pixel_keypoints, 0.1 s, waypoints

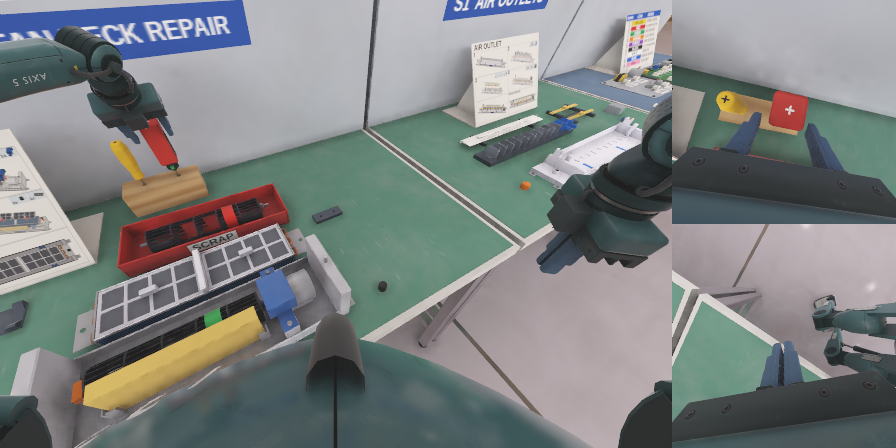R 319 57 375, 0 68 73, -18 72 -67, 4. L -434 -213 592, -23 25 94, 87 -37 31, 62. Base. Head 0 47. Camera 495, 0 -68 -73

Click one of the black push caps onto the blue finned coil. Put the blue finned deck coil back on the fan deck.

R777466500707544504716568496 L277287431329343445289357443 B500500499 E501500
